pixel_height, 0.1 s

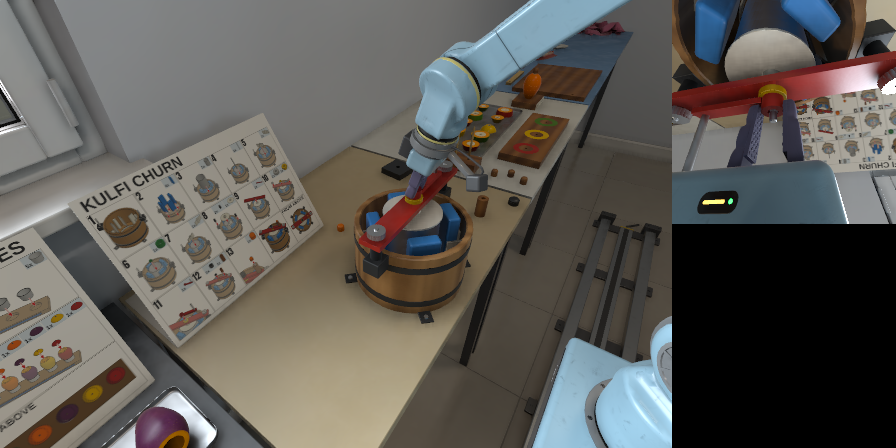R 113 349 529, -21 96 16, -59 0 -80, 24. Base. Camera 564, -4 62 78, 100 6 0

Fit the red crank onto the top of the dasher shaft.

R412188215500500500510 B500500500
